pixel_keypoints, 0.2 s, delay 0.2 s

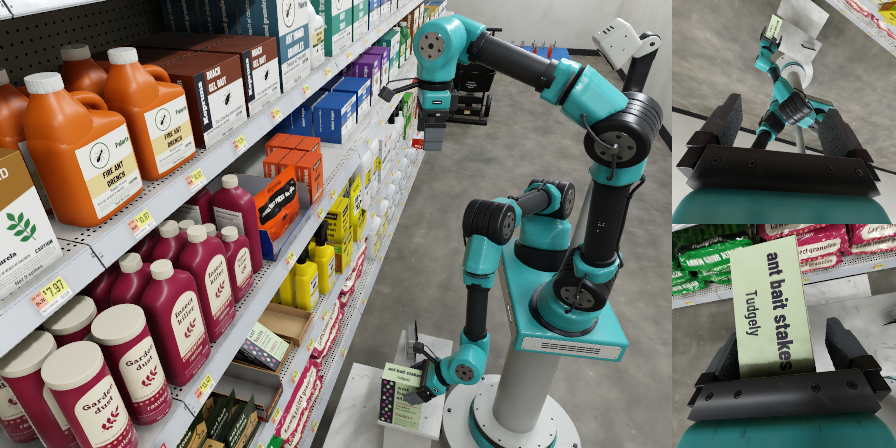R 226 466 1330, -68 47 56, 30 -52 80, 94. L 200 -191 981, 1 84 55, 4 -55 84, 94. Camera 1212, -1 -84 -54

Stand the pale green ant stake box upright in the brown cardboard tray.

R609719499574753511578722489
